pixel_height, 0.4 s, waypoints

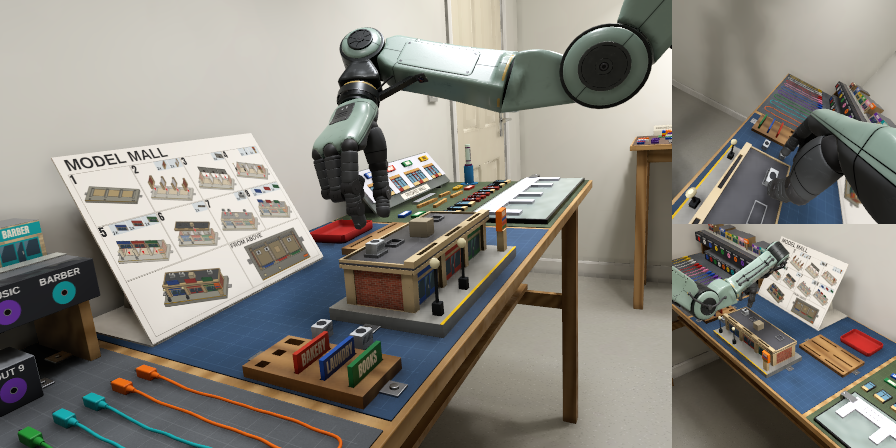R 36 133 695, 15 98 -11, -57 -1 -82, 27, tips 19 25 150, 20 91 152, 8 52 98, -13 49 80. Base. Camera 281, -2 21 98, 99 10 0

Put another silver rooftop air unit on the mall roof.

R370208148500500500588t500462498i511535497m501571551r500500500 B500500500
